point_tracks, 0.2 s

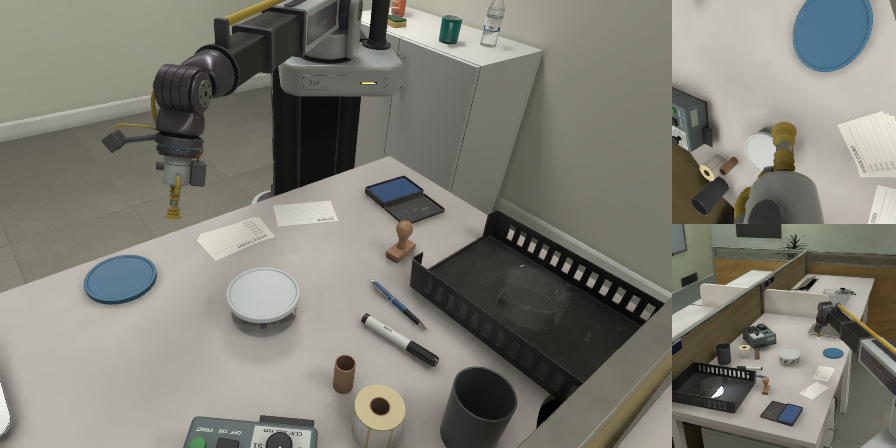R -254 -11 752, -16 96 23, -40 -28 88, 40. Camera 599, 6 -80 -60
0: (178.4, 139.0, 0.724)
1: (174.2, 221.3, 0.726)
2: (170.3, 211.1, 0.778)

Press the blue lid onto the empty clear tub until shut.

0: (136.0, 145.9, 0.711)
1: (138.4, 228.3, 0.733)
2: (136.9, 212.8, 0.783)
